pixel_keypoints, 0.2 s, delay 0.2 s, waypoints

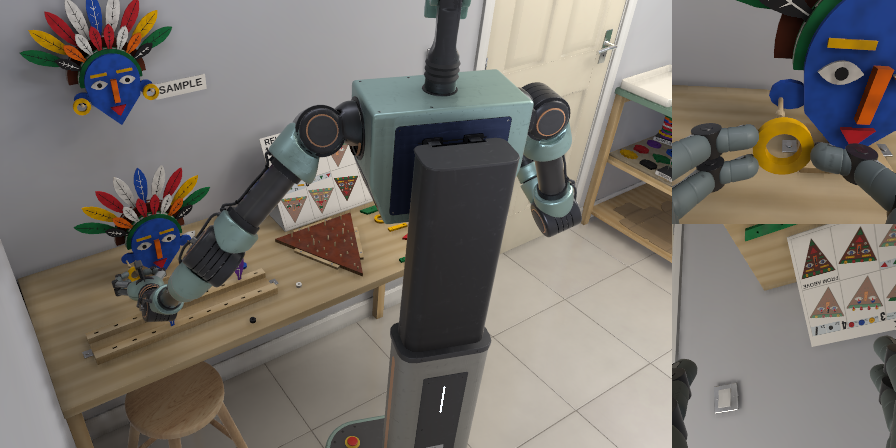R 329 -292 1842, -36 7 93, -92 11 -37, 126, tips 0 -75 146, 12 74 147, -12 74 147. L -534 134 1685, -50 -27 82, 85 -30 43, 34, tips 0 26 130, 12 -24 131, -12 -25 131. Base. Camera 1979, 1 -81 -58

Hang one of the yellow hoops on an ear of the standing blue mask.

R634335500632348500589351500i500500500m500500500 L309592508304565505289572508t500494498i500504499m500505498 B500500500
